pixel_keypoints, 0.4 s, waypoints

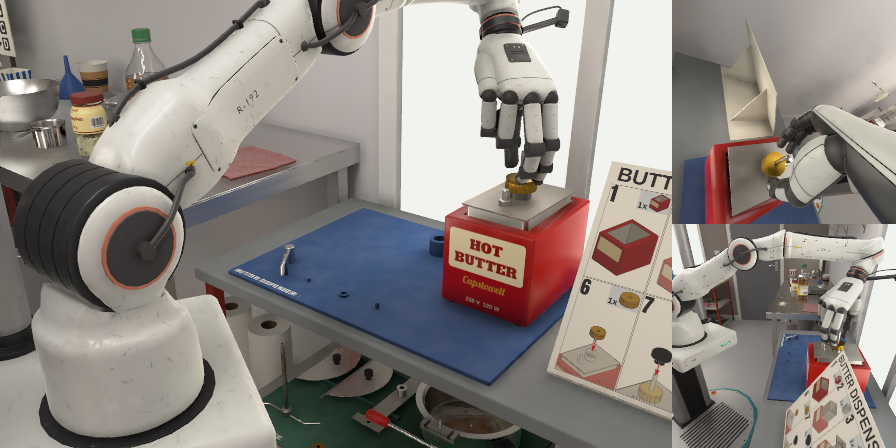R 284 -92 1027, 0 92 38, 11 38 -92, 58, tips 21 27 176, 33 106 178, 9 106 178, -14 57 94, -30 56 84. Base. Camera 552, -3 -92 -39

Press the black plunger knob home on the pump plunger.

R692237497662349491699367494t500500500i500500500m500500500r500500500l500499501 B500500500
